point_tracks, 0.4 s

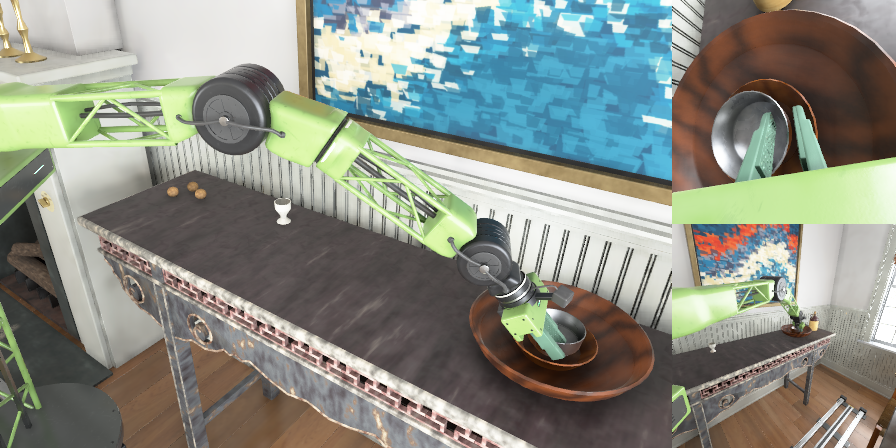R 397 225 917, 63 74 24, -40 57 -72, 24. Base. Camera 688, -1 -87 -48
0: (522.6, 302.1, 0.888)
1: (560.5, 340.7, 0.933)
2: (558.2, 359.2, 0.901)
base: (0.000, 0.000, 0.000)

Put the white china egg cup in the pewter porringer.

0: (519.3, 287.6, 0.876)
1: (557.7, 327.4, 0.920)
2: (555.4, 345.8, 0.889)
